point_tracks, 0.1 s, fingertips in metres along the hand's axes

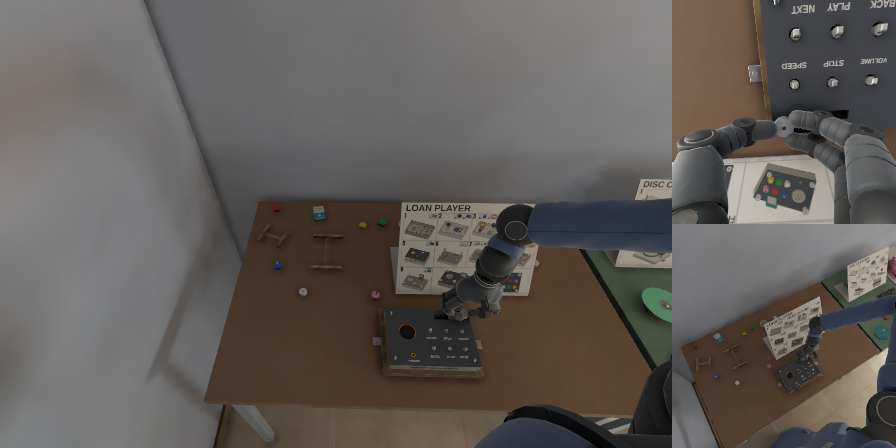R 369 259 932, 0 67 74, -99 -11 10, 11, tips 0 -20 158, 15 15 160, -15 14 161. Base. Camera 923, 0 -67 -74
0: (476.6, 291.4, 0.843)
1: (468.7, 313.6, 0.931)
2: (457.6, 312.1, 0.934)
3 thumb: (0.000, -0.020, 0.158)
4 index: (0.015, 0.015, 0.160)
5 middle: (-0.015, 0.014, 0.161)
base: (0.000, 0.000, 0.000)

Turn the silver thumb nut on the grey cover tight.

0: (476.8, 291.3, 0.843)
1: (466.9, 314.6, 0.928)
2: (460.0, 311.1, 0.935)
3 thumb: (0.000, -0.003, 0.149)
4 index: (0.015, 0.000, 0.153)
5 middle: (-0.015, -0.003, 0.150)
